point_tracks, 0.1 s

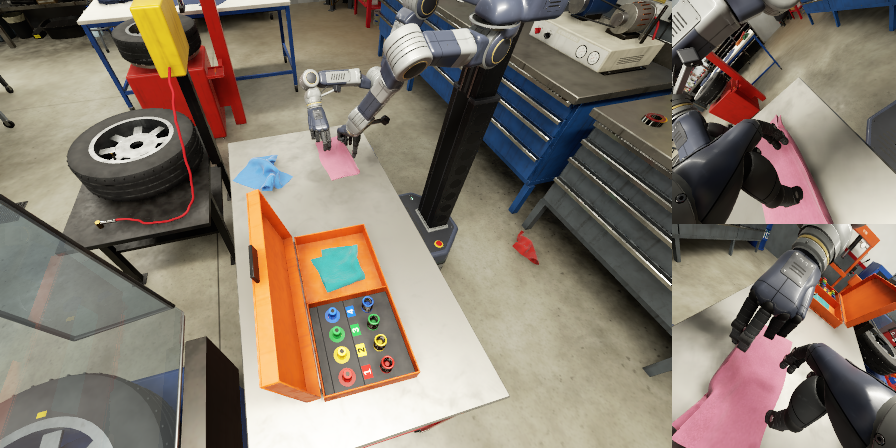R -47 -337 1253, 5 63 77, 26 74 -62, 65, tips 15 7 124, 24 87 126, 7 87 125, -10 41 66, -22 39 60. L 60 -304 1224, -4 63 78, 26 76 -60, 65, tips 15 -7 125, 24 -87 126, 7 -87 126, -10 -41 66, -22 -39 59. Base. Camera 817, -1 -63 -77
0: (320.9, 114.6, 1.160)
1: (321.1, 135.4, 1.279)
2: (326.0, 147.1, 1.226)
3: (0.015, 0.007, 0.124)
4: (0.024, 0.087, 0.126)
5: (0.007, 0.087, 0.125)
6: (-0.010, 0.041, 0.066)
7: (-0.022, 0.039, 0.060)
10: (352.4, 120.8, 1.131)
11: (353.1, 153.8, 1.199)
12: (347.0, 141.0, 1.250)
13: (0.015, -0.007, 0.125)
14: (0.024, -0.087, 0.126)
15: (0.007, -0.087, 0.126)
16: (-0.010, -0.041, 0.066)
17: (-0.022, -0.039, 0.059)
base: (0.000, 0.000, 0.000)

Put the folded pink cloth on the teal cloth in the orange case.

0: (324.4, 123.0, 1.161)
1: (324.1, 142.9, 1.280)
2: (329.2, 155.0, 1.227)
4: (0.024, 0.086, 0.126)
5: (0.007, 0.086, 0.125)
6: (-0.010, 0.041, 0.065)
7: (-0.021, 0.039, 0.059)
10: (349.5, 122.2, 1.164)
11: (350.4, 154.4, 1.231)
12: (344.5, 141.8, 1.282)
14: (0.024, -0.086, 0.126)
15: (0.007, -0.088, 0.126)
17: (-0.021, -0.039, 0.059)
